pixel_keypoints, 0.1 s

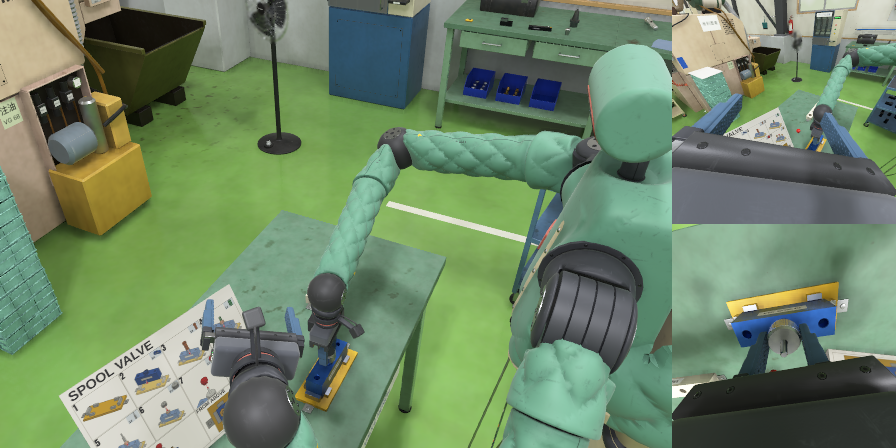R -21 321 1362, 0 80 60, -37 56 -74, 42. L -128 133 820, -20 -43 88, 95 13 28, 110. Base. Camera 1169, 1 -80 -60

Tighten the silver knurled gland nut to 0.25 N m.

R490641500498682495483700505 L420709500
